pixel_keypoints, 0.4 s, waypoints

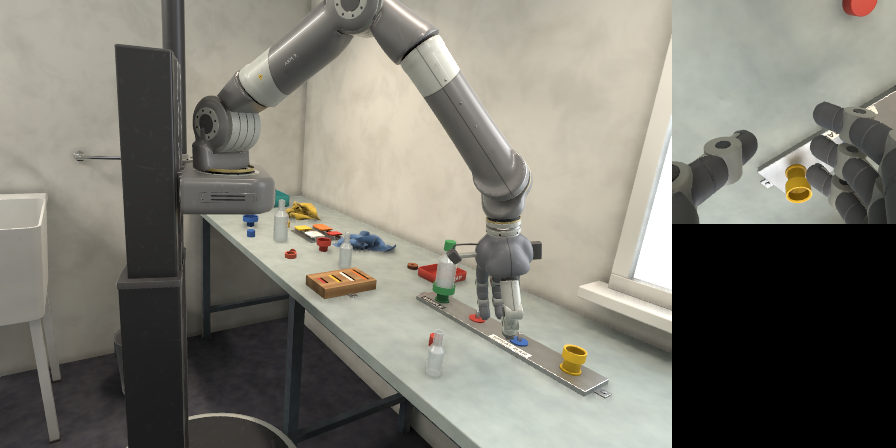R 327 181 812, 13 95 29, 14 -31 94, 45, tips 0 -35 176, 30 32 178, 0 33 178, -30 32 178. Base. Camera 482, 7 -97 -25

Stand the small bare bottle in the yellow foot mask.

R591543482597641487594617481t500499500i500499500m500500500r500499500
